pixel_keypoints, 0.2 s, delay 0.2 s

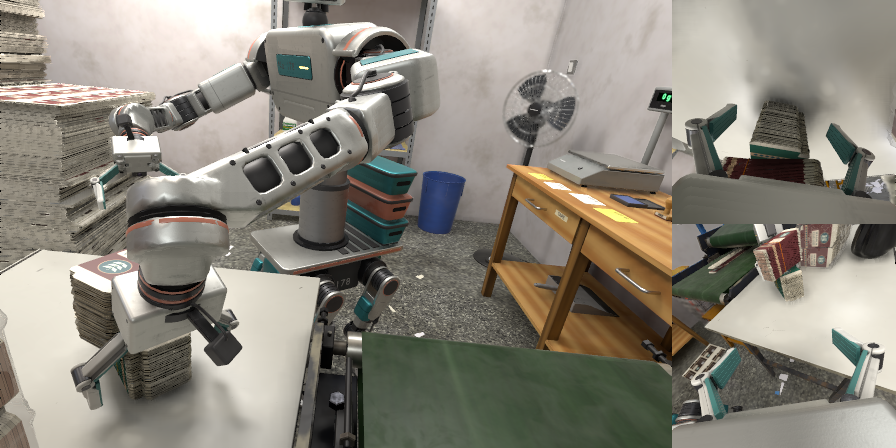R -407 -45 809, 37 79 -50, -88 11 -47, 144. L -227 191 497, -33 73 60, -73 20 -65, 142. Camera 413, 9 -92 -38

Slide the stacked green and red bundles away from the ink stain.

R303408500350462500265472500 L334627483253757481387670490
